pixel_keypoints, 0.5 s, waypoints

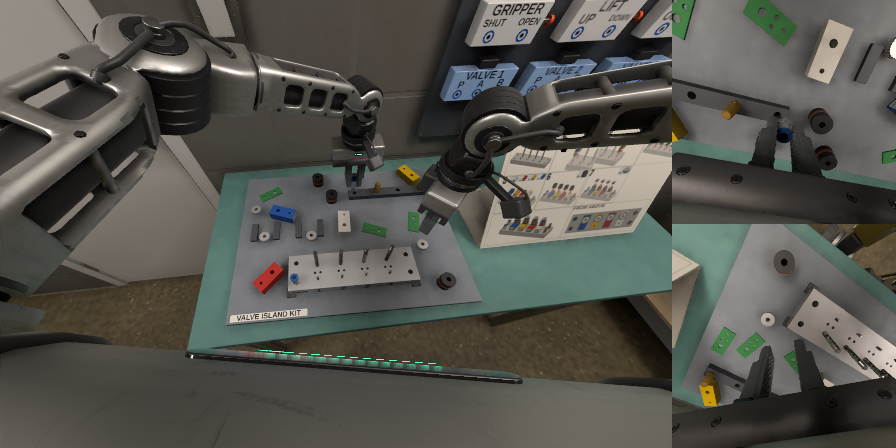R 183 -4 437, 0 55 84, -63 65 -42, 26. L 45 -110 575, 0 54 84, -99 10 -6, 16. Base. Head 4 57. Camera 1330, 0 -54 -84

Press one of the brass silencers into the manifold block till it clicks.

R610419545592473536578496536 L486430378485487398492483401 B500500500
